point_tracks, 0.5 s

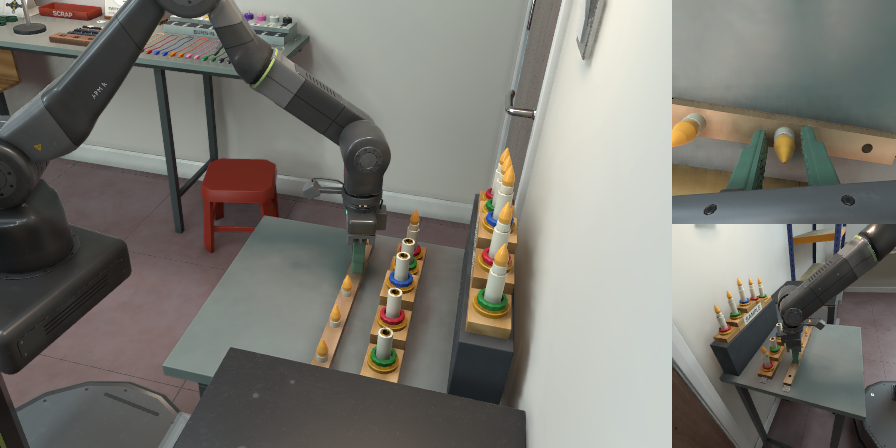R 39 67 1088, -3 84 55, -1 -55 84, 30. Base. Camera 680, 4 -84 -54
0: (360.2, 203.6, 1.022)
1: (356.9, 267.8, 1.067)
2: (355.8, 251.5, 1.109)
base: (0.000, 0.000, 0.000)

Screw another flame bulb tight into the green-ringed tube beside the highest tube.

0: (360.2, 202.6, 1.021)
1: (357.0, 264.1, 1.073)
2: (355.5, 253.1, 1.101)
